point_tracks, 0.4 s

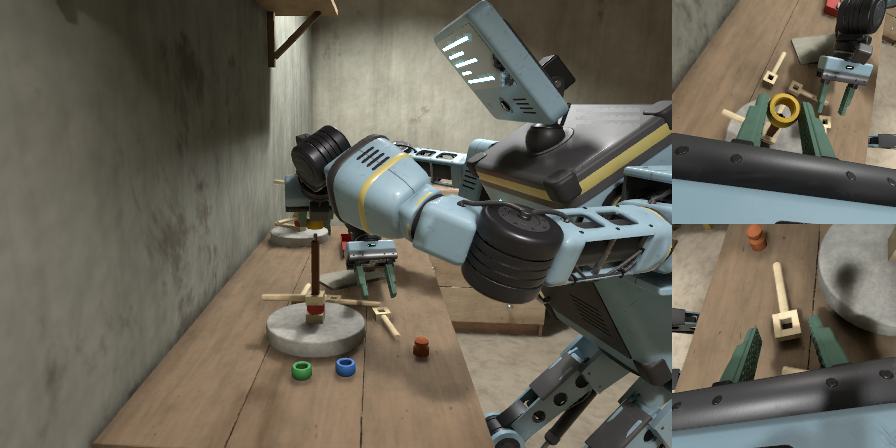R 93 148 1099, 15 80 -58, -98 4 -20, 53. L -39 -9 945, -9 45 89, 99 -3 11, 34. Base. Camera 1225, 0 -97 -23
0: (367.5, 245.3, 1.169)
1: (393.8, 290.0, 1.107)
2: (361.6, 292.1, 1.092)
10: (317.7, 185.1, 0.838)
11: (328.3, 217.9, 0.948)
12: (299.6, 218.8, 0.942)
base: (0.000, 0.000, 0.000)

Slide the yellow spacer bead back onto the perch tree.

0: (368.0, 250.7, 1.162)
1: (394.6, 295.9, 1.101)
2: (362.2, 298.3, 1.086)
10: (318.0, 206.0, 0.847)
11: (326.2, 236.6, 0.956)
12: (302.1, 237.3, 0.950)
